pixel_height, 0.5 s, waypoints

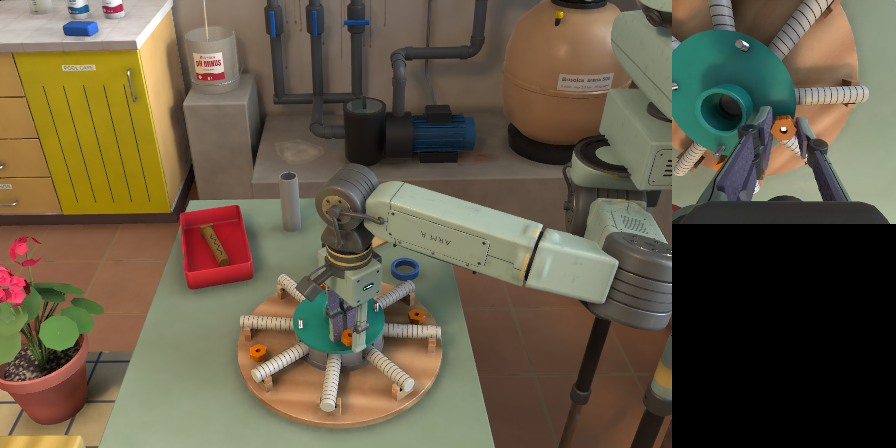R 6 686 712, 0 100 0, 59 0 -81, 26. Base. Camera 775, -1 56 83, 100 2 0

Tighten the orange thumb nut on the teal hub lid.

R349333088500636500497 B500500500
